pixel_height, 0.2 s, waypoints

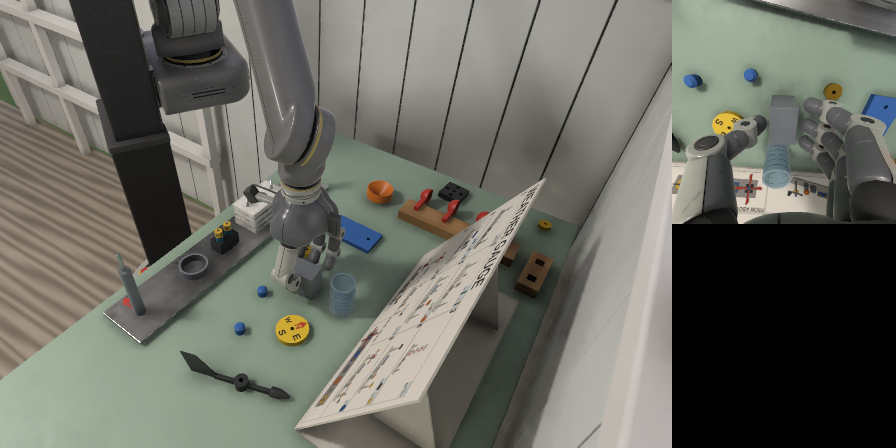R -31 609 546, 2 100 4, 46 -4 89, 47, tips 0 -36 176, 30 34 178, 0 34 178, -30 34 178. Base. Camera 665, 3 68 74, 100 -4 0

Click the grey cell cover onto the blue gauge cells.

R303269050500500500490t500504500i500495500m500496500r500495500 B500500500
